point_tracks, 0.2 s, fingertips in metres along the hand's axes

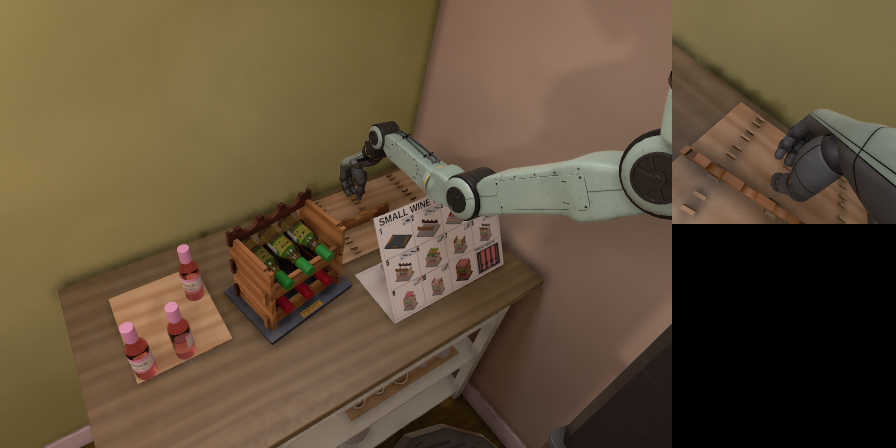R 59 -99 1408, 4 82 57, -54 -46 71, 21, tips 19 36 148, 31 76 150, 8 76 150, -14 48 80. Base. Camera 1012, 6 -71 -70
0: (352.9, 157.1, 1.340)
1: (357.3, 194.2, 1.393)
2: (350.0, 189.0, 1.422)
3 thumb: (0.019, 0.036, 0.148)
4 index: (0.031, 0.076, 0.150)
5 middle: (0.008, 0.076, 0.150)
6 ring: (-0.014, 0.048, 0.080)
base: (0.000, 0.000, 0.000)

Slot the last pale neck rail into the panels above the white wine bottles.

0: (353.6, 156.9, 1.333)
1: (357.9, 194.1, 1.387)
2: (350.5, 188.7, 1.416)
base: (-0.032, 0.000, -0.001)
